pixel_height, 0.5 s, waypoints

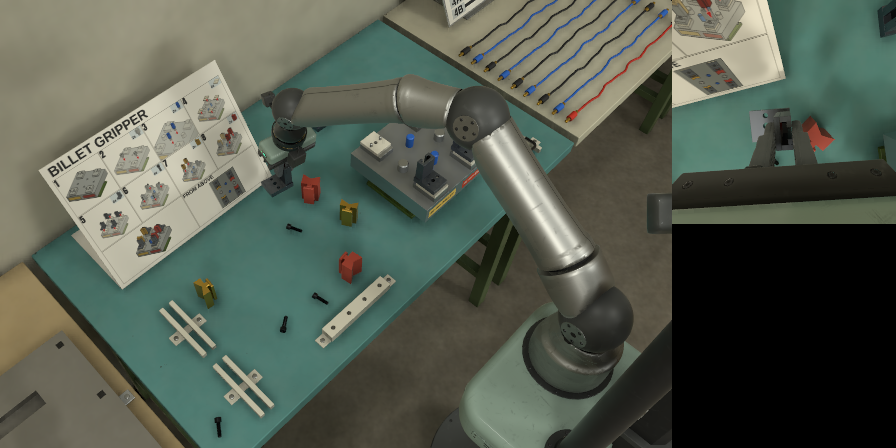R -111 1141 928, -14 98 16, 81 2 59, 18. Base. Camera 1251, 0 82 57, 100 0 0

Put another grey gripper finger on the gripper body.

R325141166496577496482 B500500500
